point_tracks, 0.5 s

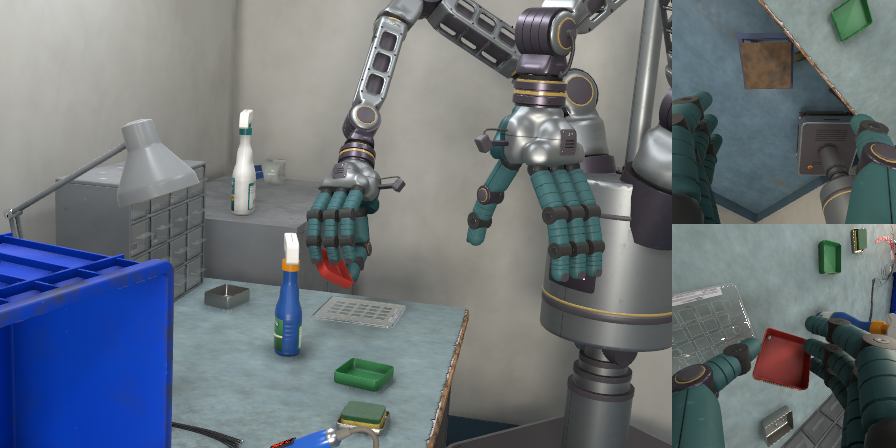R 15 79 1830, -13 89 -43, -41 -44 -80, 64, tips 0 -50 232, 37 43 234, 0 43 234, -37 52 235. L 314 37 1423, -5 98 20, -53 -20 83, 202, tips 0 120 232, 37 -117 234, 0 -117 234, -37 -117 234. Camera 578, 5 -98 -20
0: (348.8, 209.9, 1.882)
1: (349.9, 267.5, 1.864)
2: (334.1, 251.5, 1.796)
3: (0.000, -0.050, 0.232)
4: (0.037, 0.043, 0.234)
5: (0.000, 0.043, 0.234)
6: (-0.037, 0.052, 0.235)
10: (530.3, 173.8, 1.399)
11: (478.8, 231.4, 1.515)
12: (573.6, 260.7, 1.332)
13: (0.000, 0.120, 0.232)
14: (0.037, -0.117, 0.234)
15: (0.000, -0.117, 0.234)
16: (-0.037, -0.117, 0.234)

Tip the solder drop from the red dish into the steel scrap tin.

0: (303.0, 202.8, 1.919)
1: (293.3, 257.6, 1.913)
2: (287.8, 247.5, 1.848)
3: (0.000, -0.043, 0.231)
4: (0.037, 0.042, 0.234)
5: (0.000, 0.042, 0.234)
6: (-0.037, 0.042, 0.233)
10: (530.2, 173.9, 1.399)
11: (478.7, 231.4, 1.515)
12: (573.5, 260.8, 1.332)
